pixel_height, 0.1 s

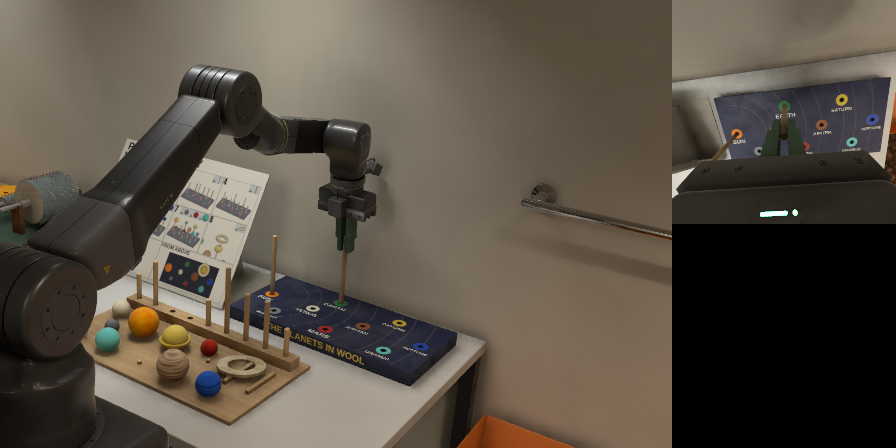R 62 572 1482, 5 100 7, 83 0 -56, 9. Base. Camera 731, 2 34 94, 100 -7 0

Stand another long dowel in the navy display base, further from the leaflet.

R345247153500500500491 B500500500
